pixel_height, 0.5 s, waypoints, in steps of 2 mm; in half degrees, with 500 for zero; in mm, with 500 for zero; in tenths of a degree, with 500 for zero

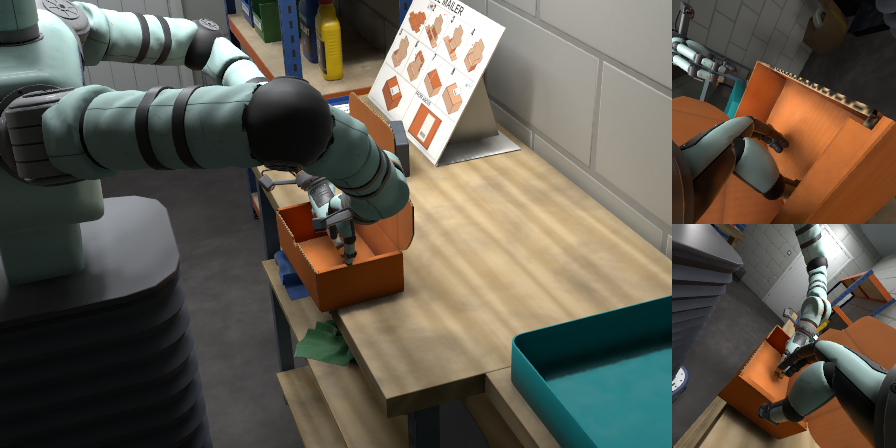R -38 683 1157, -9 98 15, -26 -17 95, 50, tips 13 8 104, 18 70 105, 3 70 105. L -47 784 1323, 27 96 6, -32 3 95, 49, tips 11 -8 104, 17 -68 105, 4 -70 105. Base. Camera 1659, -3 49 87, 100 7 0

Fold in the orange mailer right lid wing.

R363226507539535541499t500501500i500500500m500500500 L341251433504498488499t502498501i501499500m500500500 B500500500
